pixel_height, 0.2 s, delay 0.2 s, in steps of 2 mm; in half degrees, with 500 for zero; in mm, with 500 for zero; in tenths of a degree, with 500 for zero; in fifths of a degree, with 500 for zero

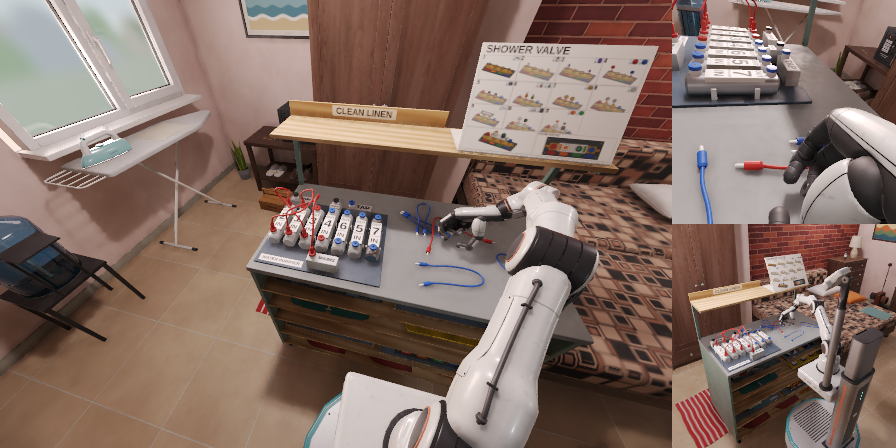R 437 642 566, -31 91 -29, -70 -1 71, 16, tips 24 40 155, 24 94 157, 9 62 105, -14 57 94, -31 55 85. Base. Head 14 43. Camera 1541, 0 69 73, 100 0 0

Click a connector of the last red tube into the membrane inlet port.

R448246444500494502500i500500500m500500499r500501499l500500500 B500500500
